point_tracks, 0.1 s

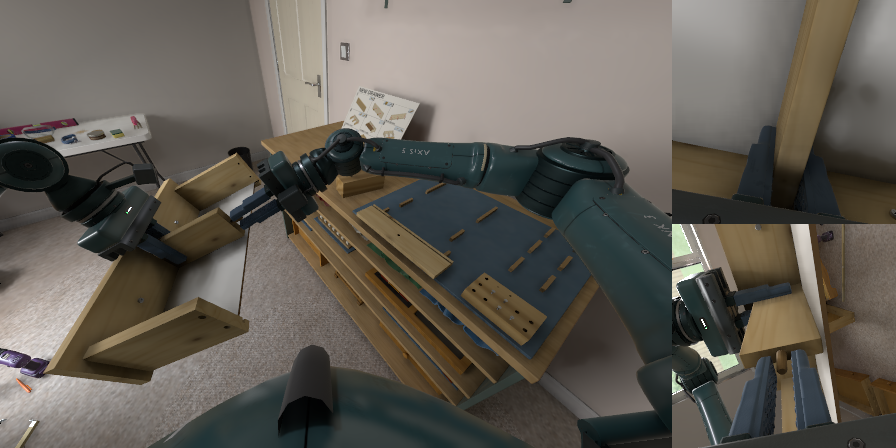R -161 -11 395, -85 52 5, 41 60 69, 14. L -290 52 424, 42 60 68, 18 68 -71, 14. Base. Head -5 42. Camera 551, 0 -74 -67
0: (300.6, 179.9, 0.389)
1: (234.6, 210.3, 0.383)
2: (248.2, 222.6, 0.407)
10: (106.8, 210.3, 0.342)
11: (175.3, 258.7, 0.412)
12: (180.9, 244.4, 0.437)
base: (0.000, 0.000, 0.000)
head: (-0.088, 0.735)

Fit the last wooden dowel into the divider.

0: (302.9, 180.5, 0.387)
1: (234.9, 208.6, 0.380)
2: (251.0, 223.5, 0.408)
10: (104.8, 209.1, 0.340)
11: (175.5, 254.8, 0.415)
12: (178.9, 246.3, 0.429)
head: (-0.090, 0.735)
